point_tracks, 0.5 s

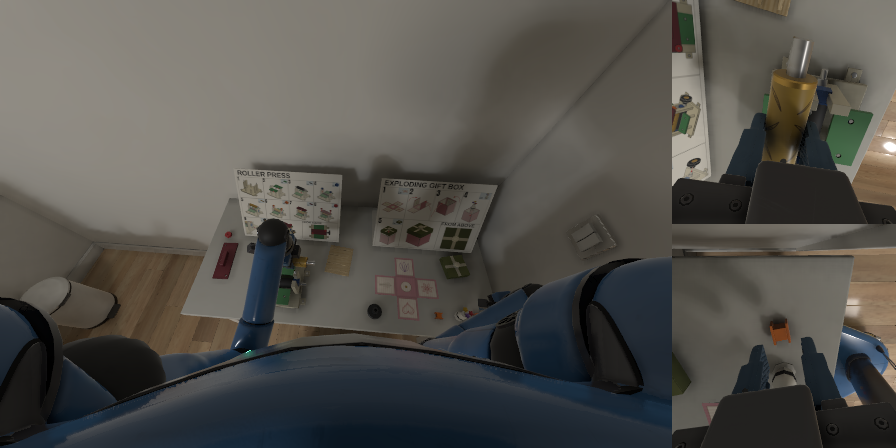R 520 311 768, 0 53 85, 10 84 -53, 34. L -153 123 767, 2 45 89, -12 89 -44, 35. Base. Camera 882, 0 -53 -85
0: (510.0, 306.3, 0.666)
1: (483.1, 305.6, 0.782)
2: (490.3, 322.3, 0.754)
10: (282.1, 246.6, 0.660)
11: (288.5, 266.9, 0.755)
12: (291.9, 251.4, 0.779)
base: (0.000, 0.000, 0.000)

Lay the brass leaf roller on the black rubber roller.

0: (510.0, 306.4, 0.666)
1: (483.2, 305.7, 0.782)
2: (490.3, 322.4, 0.754)
10: (262.4, 258.9, 0.664)
11: (270.8, 278.4, 0.756)
12: (273.8, 265.5, 0.779)
